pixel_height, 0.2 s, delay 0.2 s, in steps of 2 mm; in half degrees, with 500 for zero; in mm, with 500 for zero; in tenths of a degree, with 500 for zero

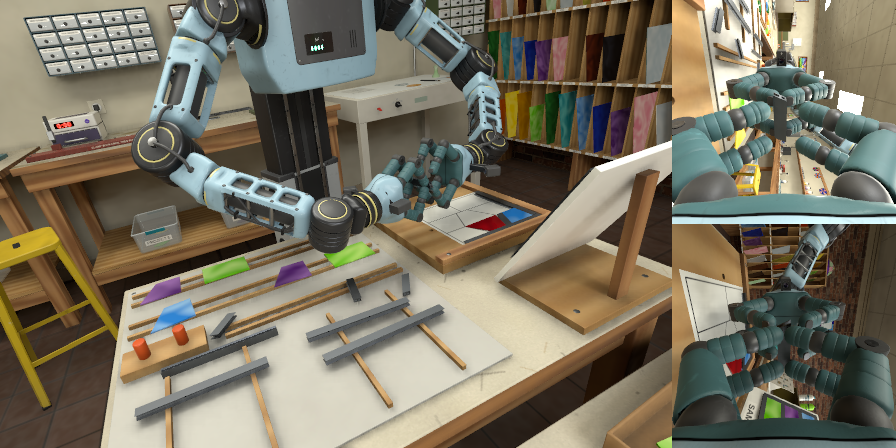R 131 248 653, 78 -1 63, 0 -100 0, 0, tips 19 -8 109, 19 8 109, -19 8 109, -19 -8 109. L 125 244 648, -78 0 -62, 0 -100 0, 22, tips 19 19 109, 19 -19 109, -19 -19 109, -19 19 109. Base. Camera 1211, -6 43 90, 99 13 0

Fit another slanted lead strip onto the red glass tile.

R421181482500500500499t500503498i500496497m500496497r500504498 L417181483500500500499t500498500i500502500m500502500r500498500 B500500500
